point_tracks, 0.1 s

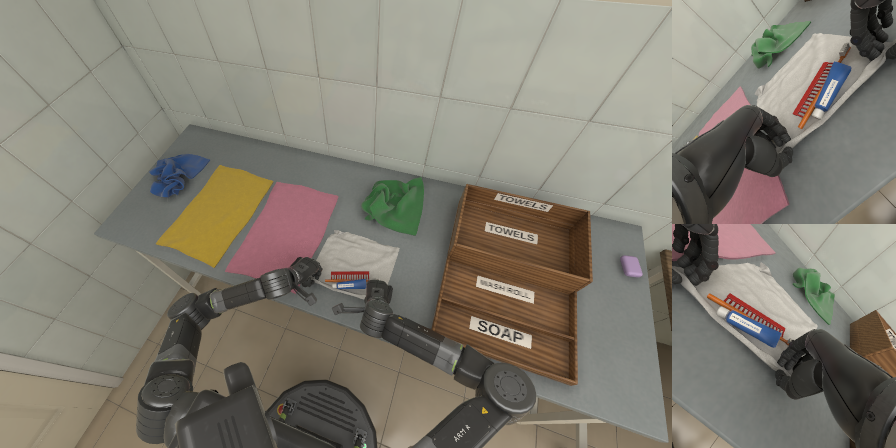R 116 241 1021, 8 49 87, 15 -86 48, 6, tips 16 41 120, 21 61 124, 4 64 124, -12 67 122, -28 69 109. L -76 187 1073, 10 50 86, -53 76 -38, 7, tips 16 -40 120, 20 -60 123, 4 -63 123, -12 -62 122, -28 -64 109. Base. Camera 1010, -7 -53 -84
0: (372.4, 286.6, 0.917)
1: (371.2, 302.8, 1.015)
2: (371.9, 294.9, 1.027)
3: (0.016, 0.041, 0.120)
4: (0.021, 0.061, 0.124)
5: (0.004, 0.064, 0.124)
6: (-0.012, 0.067, 0.122)
7: (-0.028, 0.069, 0.109)
10: (306.0, 265.0, 0.970)
11: (310.0, 282.3, 1.068)
12: (314.6, 275.6, 1.078)
13: (0.016, -0.040, 0.120)
14: (0.020, -0.060, 0.123)
15: (0.004, -0.063, 0.123)
16: (-0.012, -0.062, 0.122)
17: (-0.028, -0.064, 0.109)
base: (0.000, 0.000, 0.000)

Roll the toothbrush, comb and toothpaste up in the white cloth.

0: (372.5, 286.4, 0.919)
1: (371.4, 301.7, 1.018)
2: (372.0, 295.5, 1.028)
3: (0.018, 0.050, 0.117)
4: (0.021, 0.055, 0.122)
5: (0.004, 0.061, 0.124)
6: (-0.012, 0.061, 0.122)
7: (-0.028, 0.063, 0.109)
10: (306.2, 265.2, 0.972)
11: (310.8, 281.6, 1.072)
12: (314.1, 276.6, 1.079)
13: (0.017, -0.051, 0.117)
14: (0.020, -0.054, 0.121)
15: (0.004, -0.060, 0.123)
